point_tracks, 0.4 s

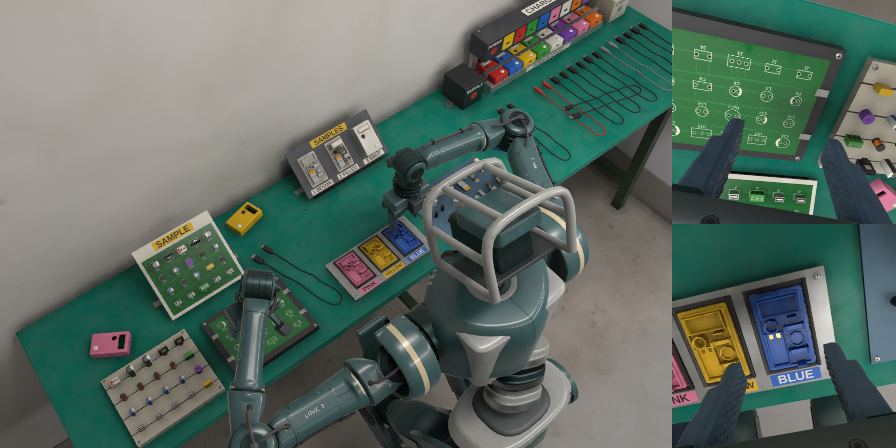R 170 -12 1699, 3 59 81, 80 -50 34, 60. L -195 224 1504, -21 50 84, -79 42 -44, 60. Base. Camera 1474, -3 -59 -81
0: (405.8, 188.0, 1.602)
1: (390.6, 226.2, 1.686)
2: (415.1, 210.3, 1.713)
10: (252.5, 302.6, 1.403)
11: (231.4, 333.2, 1.486)
12: (262.1, 315.5, 1.522)
base: (0.000, 0.000, 0.000)

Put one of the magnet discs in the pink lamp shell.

0: (405.7, 186.6, 1.599)
1: (390.5, 224.9, 1.682)
2: (415.1, 209.1, 1.709)
10: (252.5, 302.6, 1.403)
11: (231.3, 333.3, 1.486)
12: (262.1, 315.5, 1.522)
